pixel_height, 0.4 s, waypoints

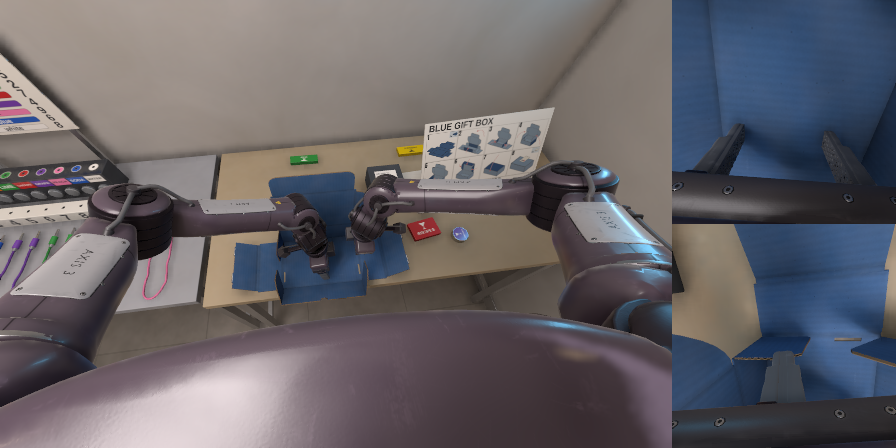R 69 691 341, -2 96 27, 10 27 -96, 0. L -36 757 292, 14 99 2, -11 0 99, 80. Base. Camera 773, 0 87 50, 100 0 0

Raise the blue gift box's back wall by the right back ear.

R358241072499500500500 L320260036500500504460 B500500500
